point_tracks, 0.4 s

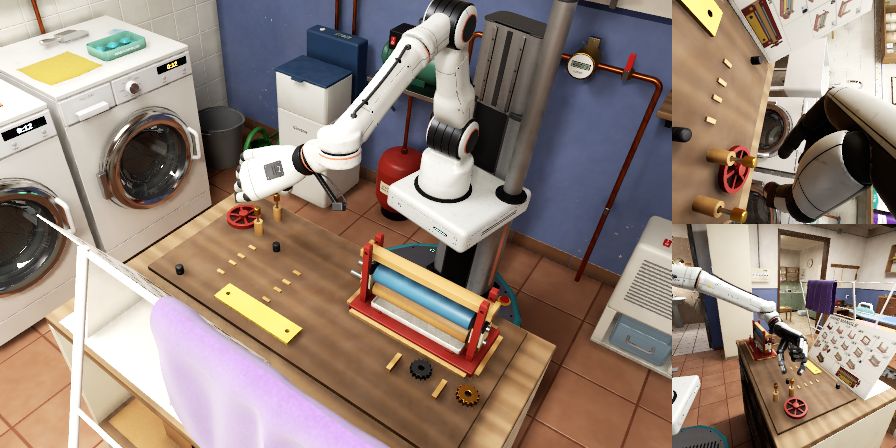R -185 -71 1289, -29 12 95, -92 23 -31, 20, tips 21 37 176, 22 96 178, 9 61 105, -14 57 94, -30 56 85. Base. Camera 909, 2 -77 -64
0: (264.9, 183.2, 1.175)
1: (264.6, 191.0, 1.295)
2: (247.9, 194.8, 1.283)
3: (0.021, 0.037, 0.176)
4: (0.022, 0.096, 0.178)
5: (0.009, 0.061, 0.105)
6: (-0.014, 0.057, 0.094)
7: (-0.030, 0.056, 0.085)
base: (0.000, 0.000, 0.000)

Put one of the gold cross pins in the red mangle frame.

0: (265.3, 192.0, 1.188)
1: (263.0, 199.5, 1.307)
2: (249.3, 202.6, 1.296)
3: (0.021, 0.040, 0.176)
4: (0.021, 0.092, 0.177)
5: (0.008, 0.062, 0.105)
